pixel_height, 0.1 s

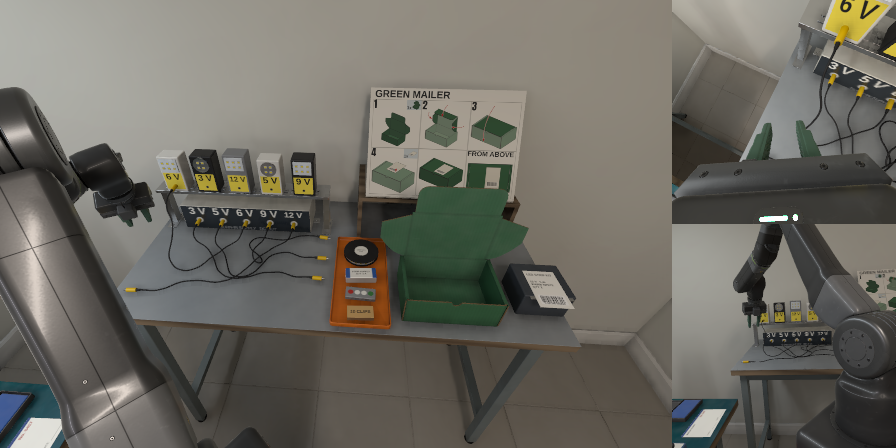R -515 524 670, -18 91 38, 90 0 44, 34. Base. Head -47 39. Camera 696, 0 63 78, 100 0 0

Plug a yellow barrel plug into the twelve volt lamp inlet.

R133230151499472500500 B500500500
